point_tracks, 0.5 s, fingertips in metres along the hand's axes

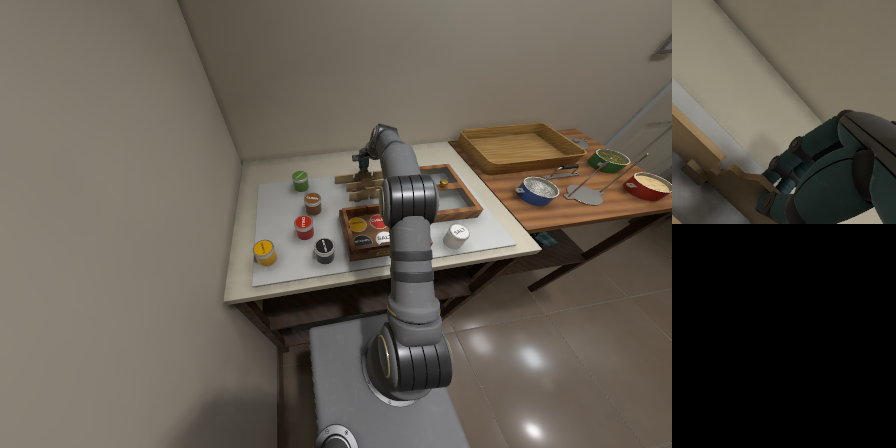R 103 -202 834, 0 63 78, -18 -77 62, 3, tips 13 30 104, 20 45 105, 5 45 105. Base. Camera 587, 0 -63 -78
0: (366.1, 139.2, 0.740)
1: (363.4, 170.7, 0.827)
2: (361.9, 166.9, 0.841)
3 thumb: (0.013, 0.030, 0.104)
4 index: (0.020, 0.045, 0.105)
5 middle: (0.005, 0.045, 0.105)
base: (0.000, 0.000, 0.000)

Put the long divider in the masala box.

0: (369.9, 125.8, 0.681)
1: (366.4, 161.0, 0.769)
2: (364.9, 157.6, 0.781)
3 thumb: (0.014, 0.039, 0.102)
4 index: (0.019, 0.040, 0.103)
5 middle: (0.005, 0.041, 0.104)
